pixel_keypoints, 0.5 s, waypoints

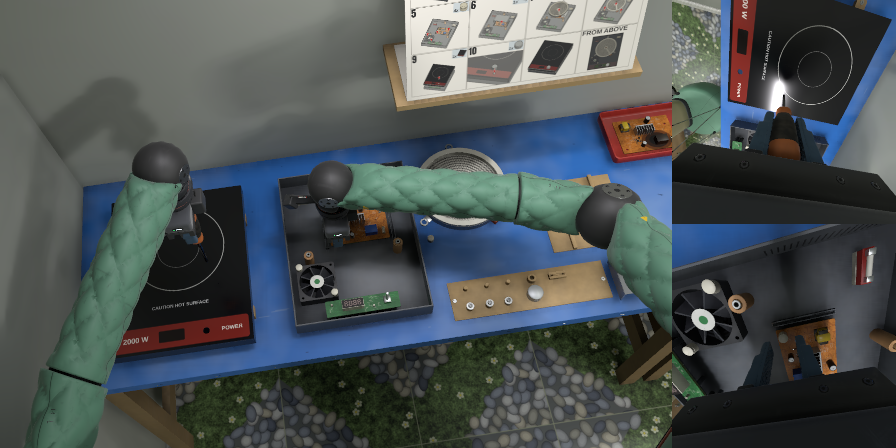R 1 21 1527, 5 46 89, -15 -88 46, 32. L -268 9 1328, 5 46 88, -14 -87 47, 29. Base. Camera 1415, -5 -46 -89

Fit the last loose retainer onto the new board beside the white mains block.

R542461485543519485540487486 L339458499355499494355514504 B500500500
